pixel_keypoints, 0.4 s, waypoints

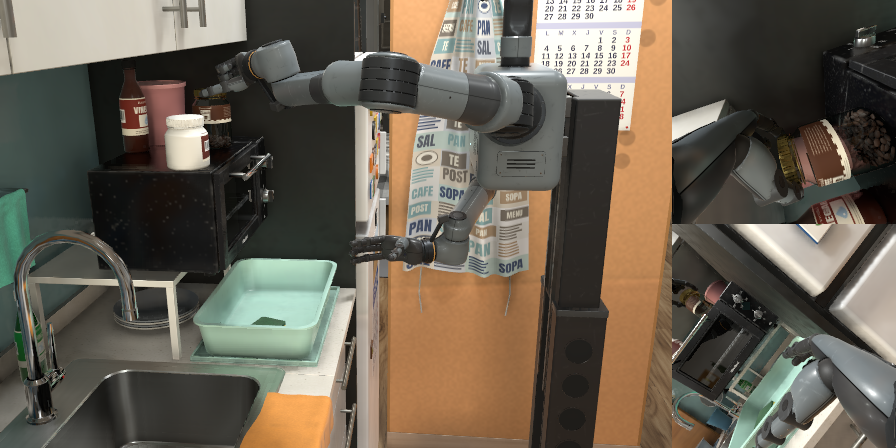R 89 70 1646, -69 21 -69, -73 -17 67, 96, tips 17 -13 122, 29 106 123, 6 107 125, -18 108 121. L -279 -303 1516, -93 30 24, -10 41 -91, 41, tips 17 -9 124, 27 -88 125, 6 -45 64, -14 -43 57. Camera 689, -2 -96 -29

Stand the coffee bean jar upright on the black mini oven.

R566524500t500499500i500500500m500500500r500499500 L423269500371303498379293502t500503500i500497500r500500500
